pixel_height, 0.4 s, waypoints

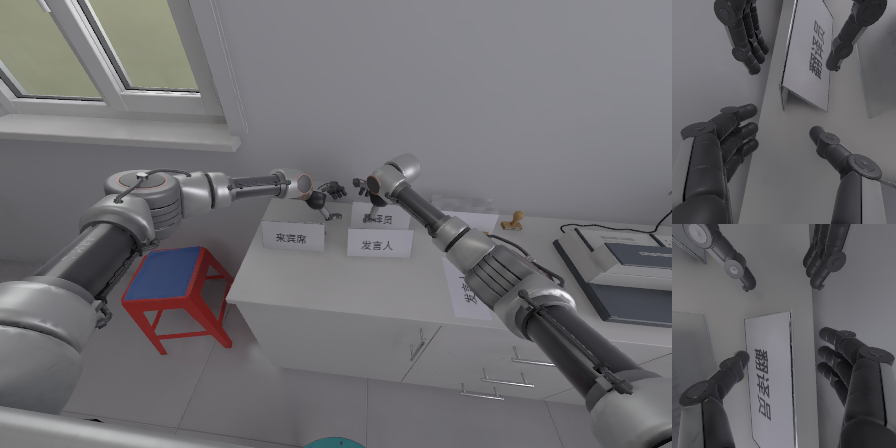R 107 569 650, -28 87 40, 10 -39 92, 80, tips 0 -50 145, 23 48 147, 0 48 147, -23 48 147. L 8 579 665, 68 66 33, -2 46 -89, 59, tips 0 39 145, 23 -39 147, 0 -38 147, -23 -38 147. Base. Camera 646, 0 71 70, 100 0 0

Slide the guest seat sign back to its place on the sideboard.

R367195120500500500530t500485500i500515500m500515500r500515500 L330189138500500502501t500500500i500500500m500500500r500500500
